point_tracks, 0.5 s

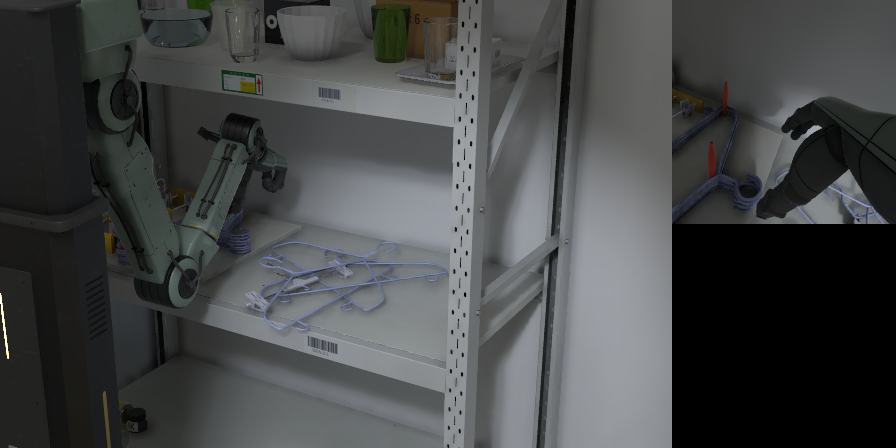R -182 -65 2362, -19 78 60, 54 -42 73, 105, tips 19 -6 149, 31 118 150, 8 118 150, -13 48 79. Base. Camera 901, -1 -94 -35
0: (261.1, 149.4, 2.290)
1: (236.0, 205.4, 2.317)
2: (269.6, 182.6, 2.407)
3: (0.019, -0.006, 0.149)
4: (0.031, 0.118, 0.150)
5: (0.008, 0.118, 0.150)
6: (-0.013, 0.048, 0.079)
base: (0.000, 0.000, 0.000)

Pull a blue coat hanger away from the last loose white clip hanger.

0: (275.5, 172.2, 2.209)
1: (243.3, 224.8, 2.247)
2: (296.7, 216.2, 2.301)
